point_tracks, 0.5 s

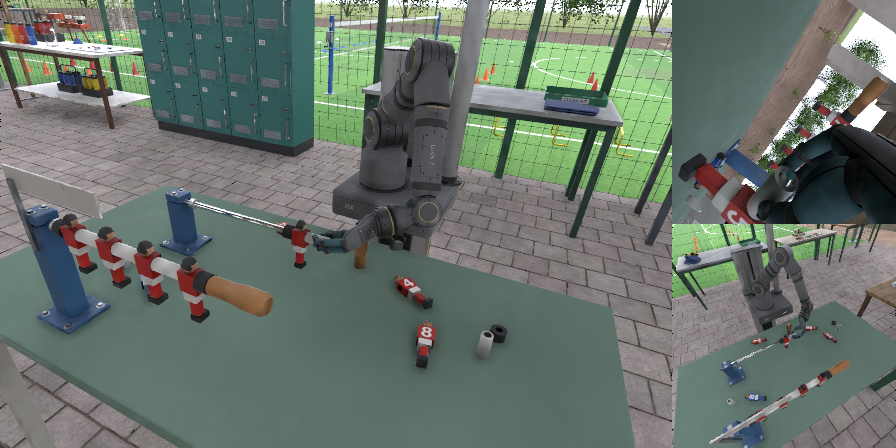R -31 32 831, -89 0 45, -41 43 -80, 13, tips 13 27 104, 17 54 105, 3 50 105. Base. Camera 560, 3 -87 -48
0: (374.6, 239.7, 0.777)
1: (323.5, 234.7, 0.844)
2: (316.5, 242.1, 0.818)
3: (0.013, 0.027, 0.104)
4: (0.017, 0.054, 0.105)
5: (0.003, 0.050, 0.105)
base: (0.000, 0.000, 0.000)

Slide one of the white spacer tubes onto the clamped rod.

0: (371.9, 239.0, 0.779)
1: (319.8, 235.5, 0.842)
2: (315.5, 240.0, 0.826)
3: (0.013, 0.038, 0.100)
4: (0.017, 0.045, 0.102)
5: (0.004, 0.047, 0.104)
